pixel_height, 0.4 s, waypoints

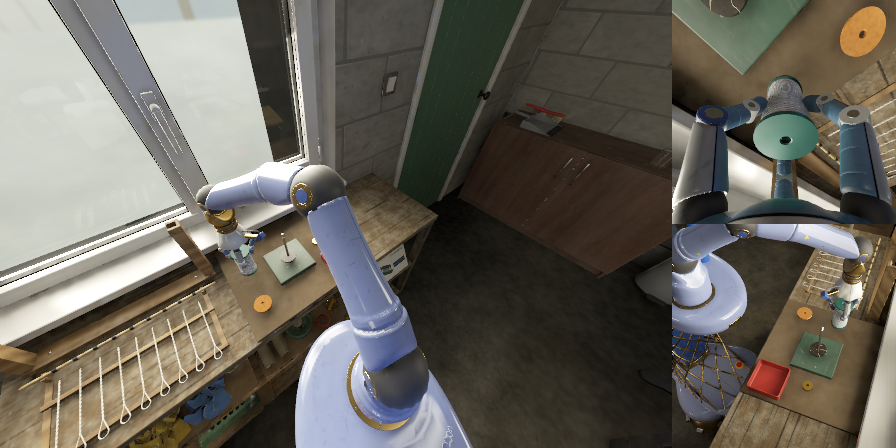R -309 622 428, 0 100 -1, -57 -1 -82, 44, tips 0 -29 146, 28 16 146, -25 15 146. Base. Camera 743, 0 73 68, 100 0 0

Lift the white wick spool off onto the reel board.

R246263083500501500485t500517493i478489491m519489492 B500500500
